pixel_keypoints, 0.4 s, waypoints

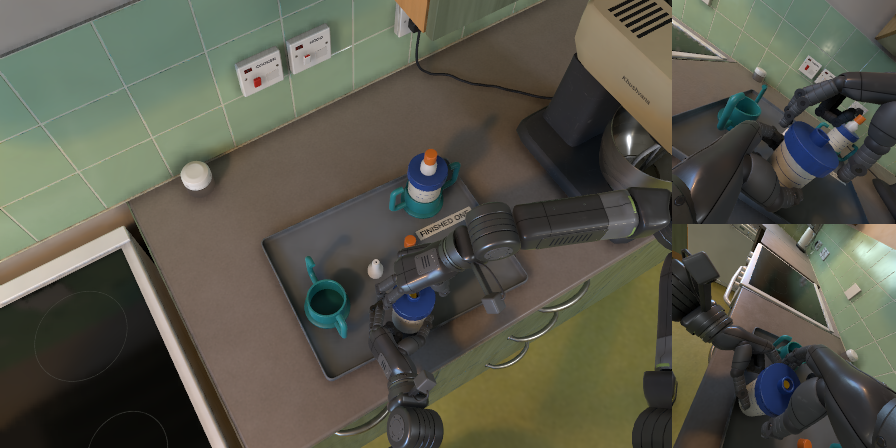R 138 126 1067, 4 44 90, -99 14 -3, 87, tips 15 -4 124, 24 97 125, 6 98 126, -10 40 66, -21 39 59. L 133 158 1119, 49 -61 63, 87 44 -25, 58, tips 15 -8 124, 23 -81 125, 6 -82 125, -10 -43 56, -22 -42 51. Base. Camera 1137, -3 -44 -90

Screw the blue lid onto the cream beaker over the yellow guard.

R582565501591571516560637487t500503500i500496500m500496500r500500500l500500500 L542699500586638502555615499t503459490i498522496m500520495r500500500l500500500
